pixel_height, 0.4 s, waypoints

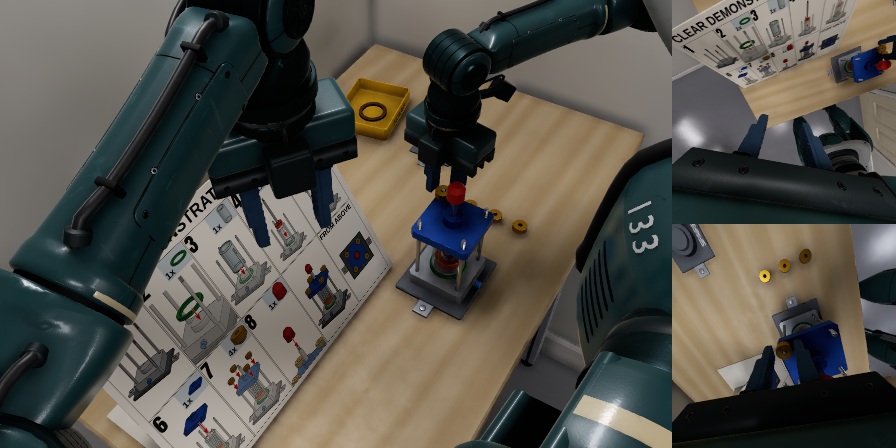R 110 648 611, -1 100 0, 72 0 -69, 28. L -65 406 353, 0 100 1, 94 0 34, 44. Base. Camera 794, -5 76 65, 100 6 0

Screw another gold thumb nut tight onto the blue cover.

R446174169500420500500 L290219388 B500500500
